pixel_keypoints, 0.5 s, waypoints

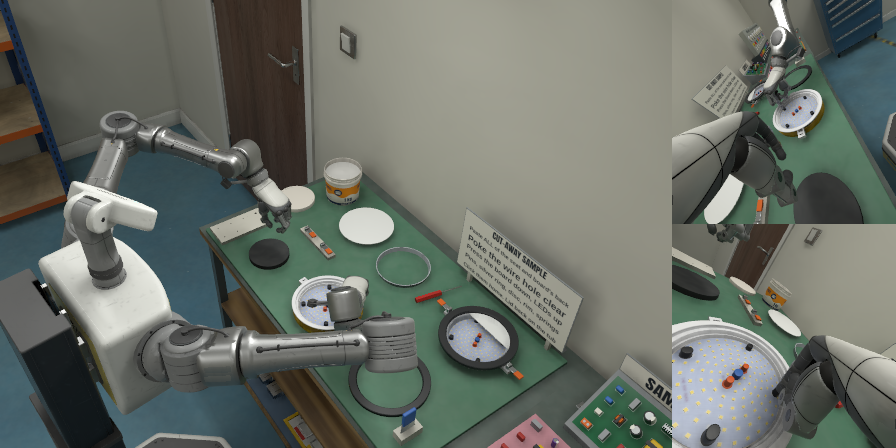R 45 223 1797, 7 59 81, 26 -79 55, 0, tips 22 47 87, 18 57 136, 7 47 81, -11 44 71. L -177 14 1880, 0 75 66, -81 -39 44, 7, tips 17 -34 122, 18 -68 123, 7 -47 80, -11 -43 71. Base. Camera 1402, 0 -75 -66

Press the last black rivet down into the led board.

R514587504514626503516617503t500500500i502490497m500500500r500500500 L437457501437504500442507502t500500500i500500500m500499499r500500499 B500500500
